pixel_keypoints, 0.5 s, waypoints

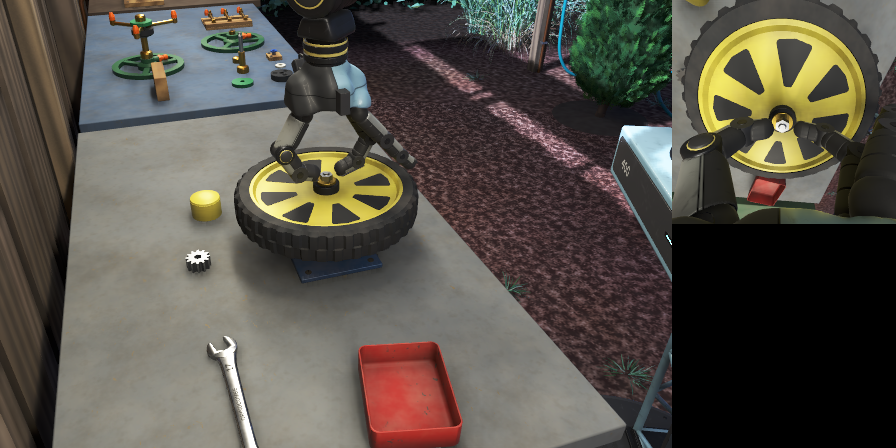R -13 -74 906, 1 83 55, 91 -23 33, 24, tips 0 -25 158, 30 123 158, 0 22 160, -30 123 159. Camera 563, 0 -84 -54

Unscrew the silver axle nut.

R489311499481428501501420498t500505500i500502498m500494500r500502498
